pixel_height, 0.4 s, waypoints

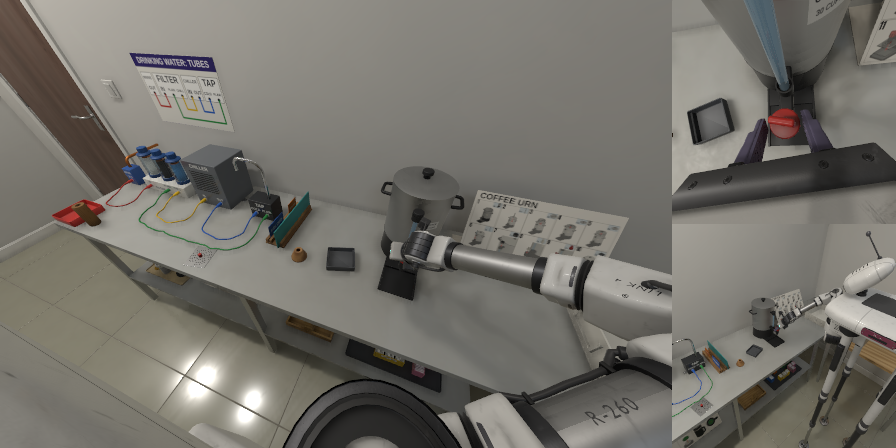R 219 554 452, 13 82 56, 98 -1 -22, 47. Base. Camera 715, 0 68 74, 100 0 0

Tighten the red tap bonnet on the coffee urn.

R405255162501451500478 B500500500
